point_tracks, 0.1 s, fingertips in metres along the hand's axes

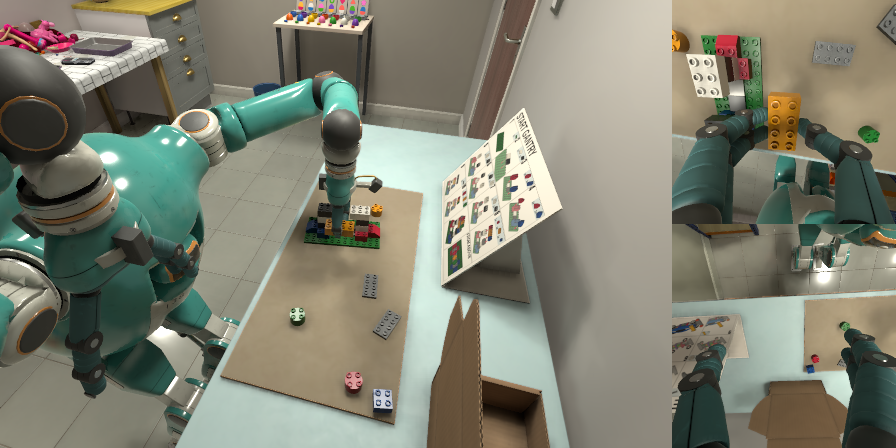R -208 99 387, -2 74 67, 25 -65 72, 126, tips 0 -75 146, 12 74 147, -12 74 147. L 7 3 794, -1 72 69, -11 69 -72, 26, tips 0 21 145, 12 -22 146, -12 -22 146. Base. Camera 1454, 2 -74 -67
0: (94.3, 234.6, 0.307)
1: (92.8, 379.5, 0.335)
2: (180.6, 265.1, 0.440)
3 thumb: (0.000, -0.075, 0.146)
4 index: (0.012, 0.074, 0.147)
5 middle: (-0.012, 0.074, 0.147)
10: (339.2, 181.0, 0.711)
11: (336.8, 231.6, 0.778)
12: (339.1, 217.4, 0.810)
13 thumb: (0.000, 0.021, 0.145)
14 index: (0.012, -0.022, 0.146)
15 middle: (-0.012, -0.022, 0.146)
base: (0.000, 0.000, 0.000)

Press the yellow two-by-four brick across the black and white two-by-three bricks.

0: (94.4, 234.6, 0.307)
1: (92.8, 379.5, 0.335)
2: (180.6, 265.1, 0.440)
10: (342.4, 166.1, 0.743)
11: (340.2, 213.5, 0.816)
12: (341.5, 204.5, 0.838)
13 thumb: (0.000, -0.001, 0.136)
14 index: (0.012, -0.003, 0.140)
15 middle: (-0.012, -0.003, 0.140)
